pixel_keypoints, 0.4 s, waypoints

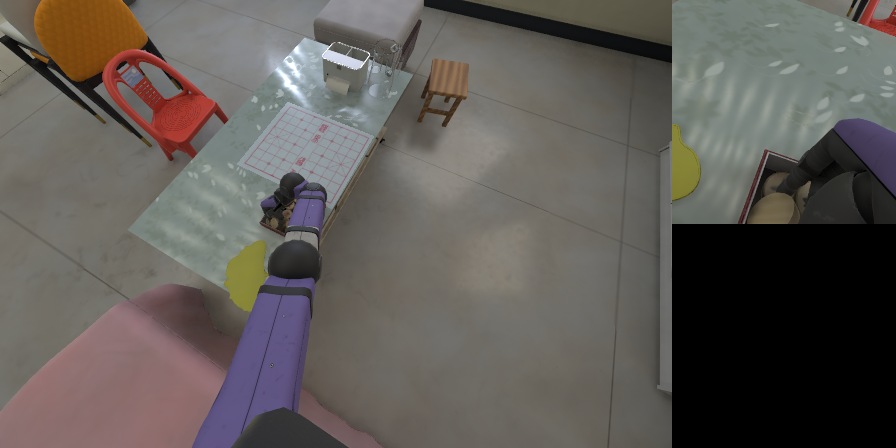R -228 -10 833, -1 69 72, -81 -43 40, 17, tips 15 21 122, 16 71 123, 6 35 83, -8 31 75, -17 31 67. Base. Camera 815, 0 -36 -93

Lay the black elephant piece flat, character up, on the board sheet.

R431454484440495490436491483t501513497i501488498m500498494r500498494l502499493
